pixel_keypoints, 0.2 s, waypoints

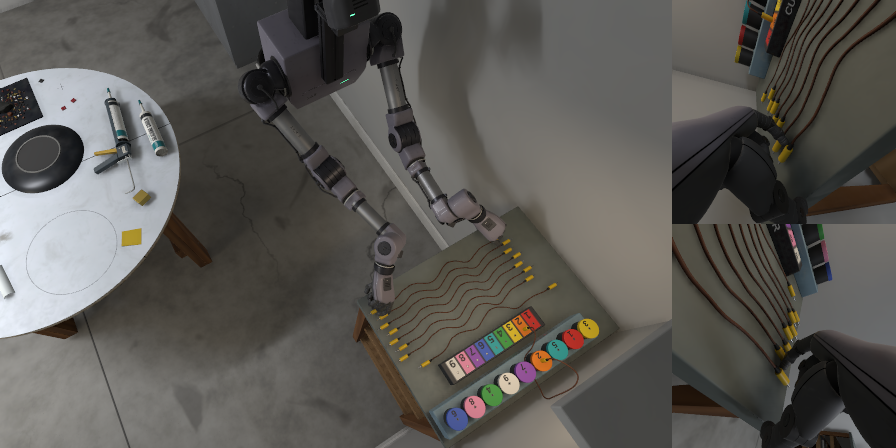R 122 261 1355, -47 56 68, 39 83 -41, 45, tips 15 5 122, 24 87 123, 5 43 74, -11 40 66, -27 38 59. L 552 29 1448, 47 6 88, -60 -71 37, 44, tips 15 -5 122, 24 -87 123, 5 -43 74, -11 -40 66, -27 -38 59. Base. Camera 1367, -1 -38 -92

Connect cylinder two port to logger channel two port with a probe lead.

R555591502531605500539627504t500503496i500497495m500500500r500500500l500500500 L649508502648502501659519504t500497496i500503495m500500500r500499499l500500500 B501500500
